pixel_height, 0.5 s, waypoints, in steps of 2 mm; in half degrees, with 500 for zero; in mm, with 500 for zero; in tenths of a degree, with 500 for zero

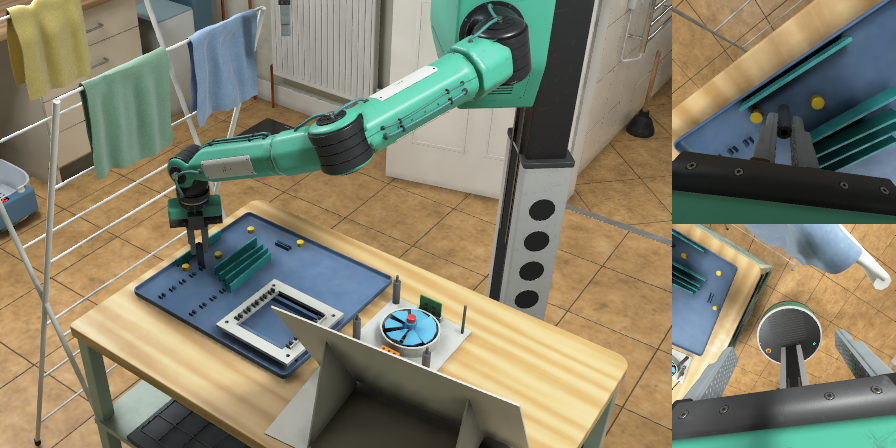R -110 721 1817, 0 100 0, -6 0 100, 110. L -293 1106 1476, 0 100 0, 99 0 17, 15. Base. Camera 2018, 0 58 82, 100 -1 0

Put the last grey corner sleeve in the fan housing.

R284019648500500500500 L197230478500500500493 B500500500
